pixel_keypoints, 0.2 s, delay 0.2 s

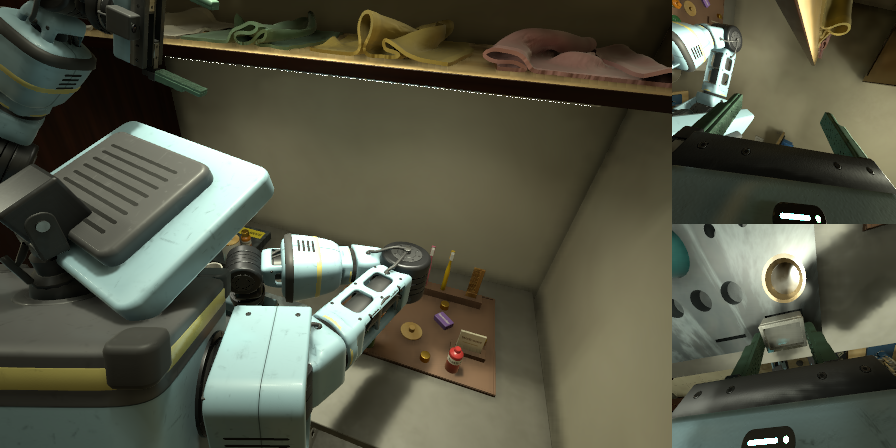R -185 251 796, -5 79 61, 93 26 -26, 56. L -192 -250 504, 91 40 2, 34 -75 -57, 110. Base. Camera 734, 3 -82 -57

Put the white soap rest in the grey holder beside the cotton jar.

R412615504405658502431674505 L289187500 B500500500
